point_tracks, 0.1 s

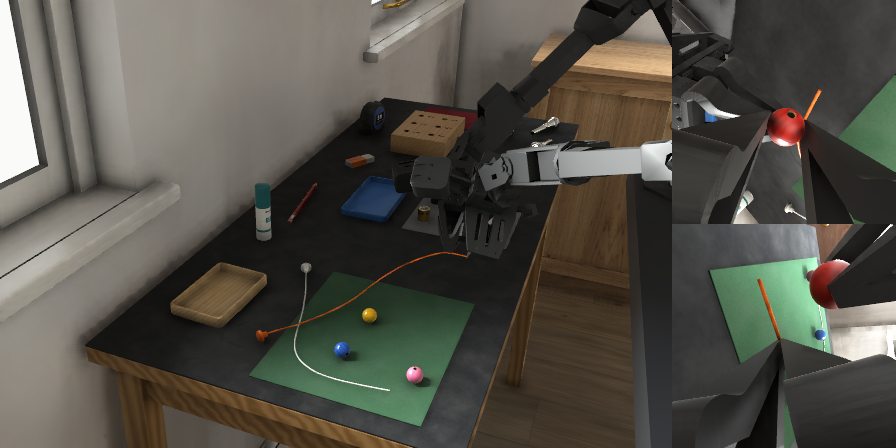R 163 32 1042, -30 77 -56, -11 -62 -78, 0. L 186 15 1003, -15 40 90, -24 87 -43, 19. Camera 570, 2 -89 -46
0: (462.5, 184.0, 1.109)
1: (446.4, 249.0, 1.050)
2: (446.5, 240.8, 1.034)
10: (498.2, 196.4, 0.895)
11: (465.5, 246.0, 0.995)
12: (469.9, 221.8, 1.012)

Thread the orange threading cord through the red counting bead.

0: (461.6, 189.0, 1.124)
1: (447.6, 247.4, 1.050)
2: (448.1, 237.9, 1.037)
10: (489.5, 195.1, 0.902)
11: (458.2, 241.0, 1.004)
12: (461.6, 223.3, 1.017)
